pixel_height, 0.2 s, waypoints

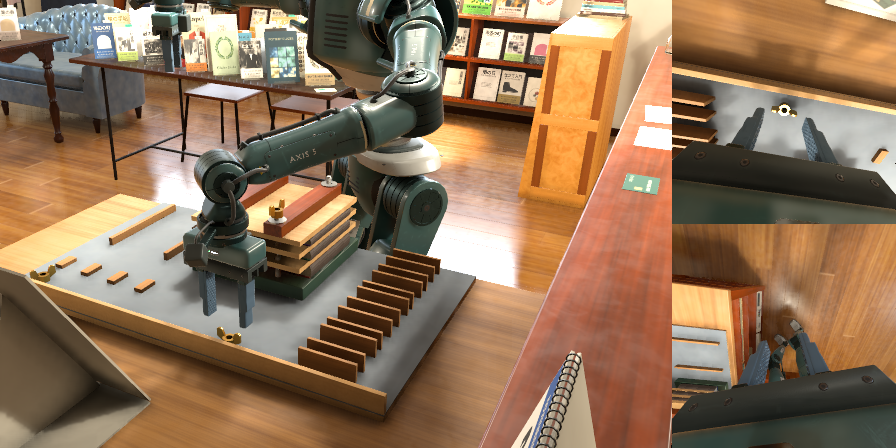R -373 340 1622, 0 100 0, 11 0 99, 42. L -148 535 858, 0 100 0, -88 0 48, 54. Base. Camera 603, 1 42 91, 100 -2 0

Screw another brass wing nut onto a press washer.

L226317058500499500500 B500500500
